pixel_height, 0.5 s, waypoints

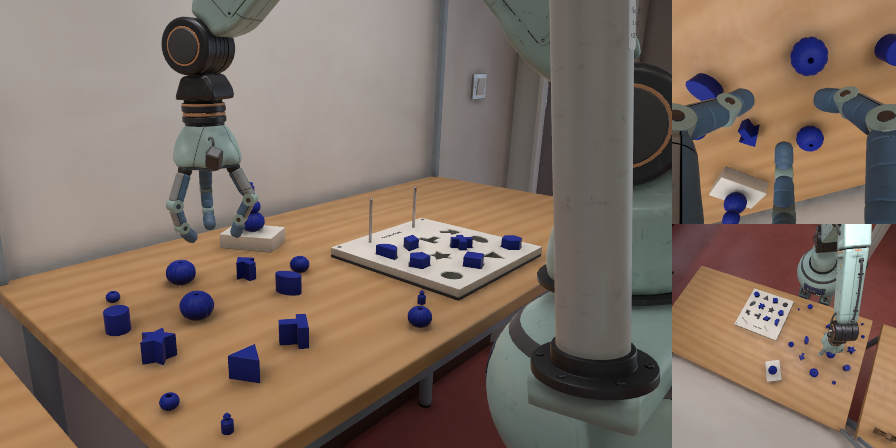R -180 237 775, 1 100 -1, -98 1 20, 56, tips 0 -36 146, 31 18 147, -31 18 146. Base. Camera 365, 0 29 96, 100 0 0

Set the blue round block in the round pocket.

R122269087500501501501t500500500i500500500m500500500 B500500500
